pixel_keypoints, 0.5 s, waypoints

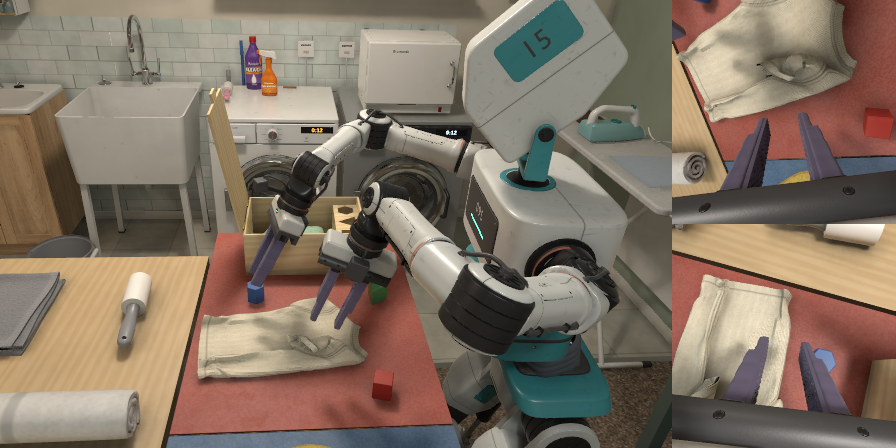R -170 108 1123, -46 84 29, -23 -43 87, 38. L -16 171 967, -38 80 47, 92 35 14, 36. Base. Camera 773, 3 -87 -50

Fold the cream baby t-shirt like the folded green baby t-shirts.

R426522497404601498401578497 L527548536512632523491605550
